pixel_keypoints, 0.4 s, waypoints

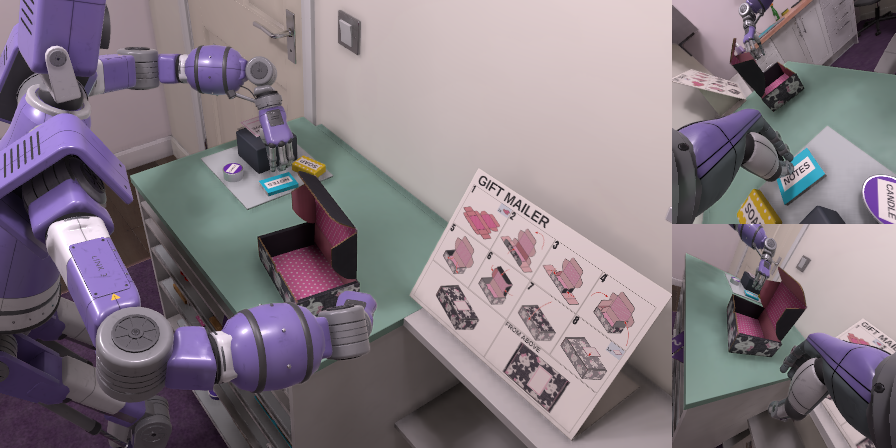R 23 195 1192, 3 63 78, 19 -77 61, 46, tips 15 16 124, 21 78 125, 4 77 126, -13 77 122. L -150 -145 1659, 0 77 64, -39 -59 71, 2, tips 15 -39 125, 21 -53 126, 4 -58 126, -12 -56 122. Base. Camera 1817, 1 -77 -64

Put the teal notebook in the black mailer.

R511609500509687501515642499t500500500i500500500m500500500r500500500 L435352503433407509442424496t499521500i500481500m500484500r500484500 B500500500
